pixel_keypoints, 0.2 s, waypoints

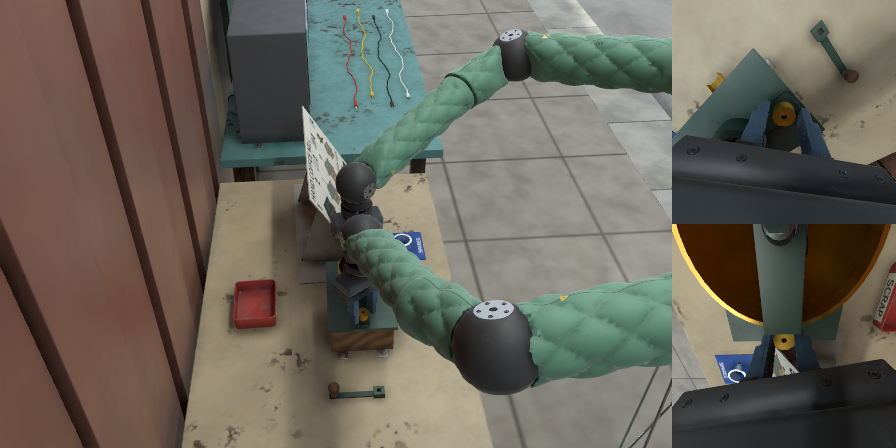R 49 74 1602, 3 77 64, -97 18 -18, 24. L 57 186 1468, 3 77 63, -79 40 -46, 36. Camera 1220, -3 -77 -64

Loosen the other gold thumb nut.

R520486500525540503515551497 L525568500518635504533624497
